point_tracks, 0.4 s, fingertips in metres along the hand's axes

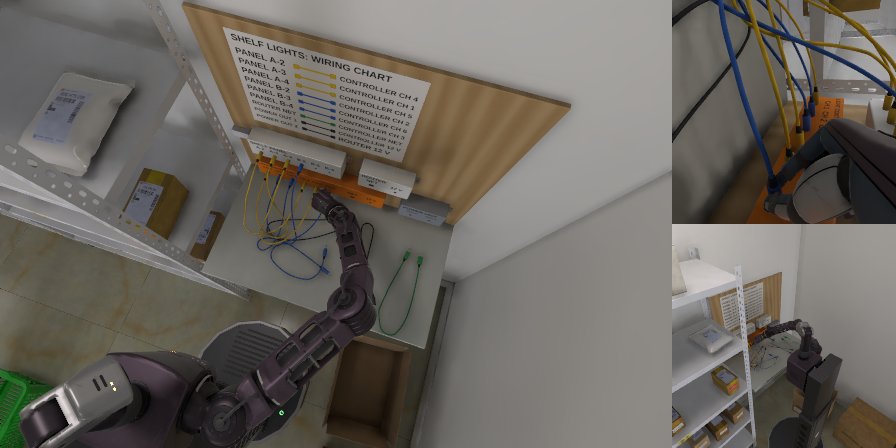R -28 -82 1117, 22 -40 89, -95 -30 9, 1, tips 12 30 105, 13 49 106, 5 37 55, -9 35 49, -18 34 44. Base. Camera 1977, 1 -33 -94
0: (316.1, 210.8, 1.010)
1: (329.2, 197.9, 1.116)
2: (323.0, 195.9, 1.118)
3 thumb: (0.012, 0.030, 0.105)
4 index: (0.013, 0.049, 0.106)
5 middle: (0.005, 0.037, 0.055)
6 ring: (-0.009, 0.035, 0.049)
7 little: (-0.018, 0.034, 0.044)
base: (0.000, 0.000, 0.000)

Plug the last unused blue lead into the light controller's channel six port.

0: (316.4, 210.2, 1.011)
1: (329.4, 197.3, 1.117)
2: (323.4, 195.4, 1.119)
3 thumb: (0.013, 0.050, 0.096)
4 index: (0.017, 0.029, 0.097)
5 middle: (0.005, 0.038, 0.053)
6 ring: (-0.008, 0.036, 0.047)
7 little: (-0.018, 0.035, 0.043)
